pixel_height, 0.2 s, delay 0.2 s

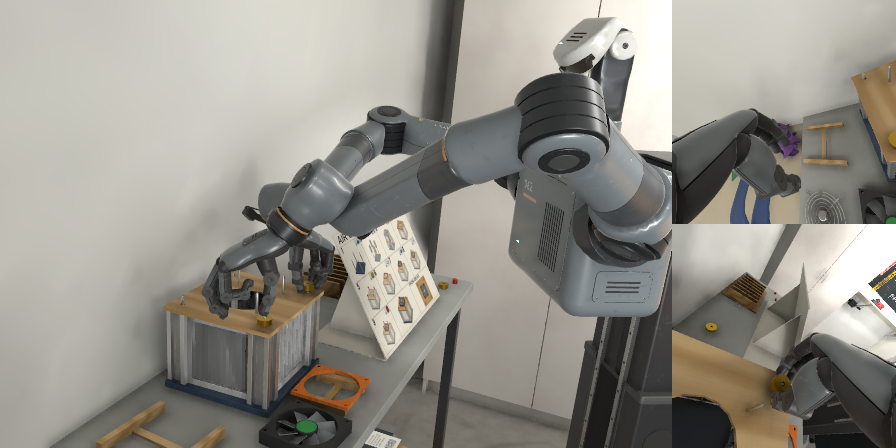R -29 501 1221, 0 100 0, 63 0 78, 24, tips 16 26 123, 25 68 125, 6 65 125, -13 40 67. L -117 413 897, 0 100 0, 100 0 9, 44, tips 17 -16 124, 26 -77 125, 6 -77 124, -13 -40 67. Base. Camera 697, 2 29 96, 100 -6 0

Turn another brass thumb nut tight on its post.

R306282196500593501482t502513497i499493498m500497497r500500495 L242306283500500500501t500501500i500500500m500500500r500500500 B500500500
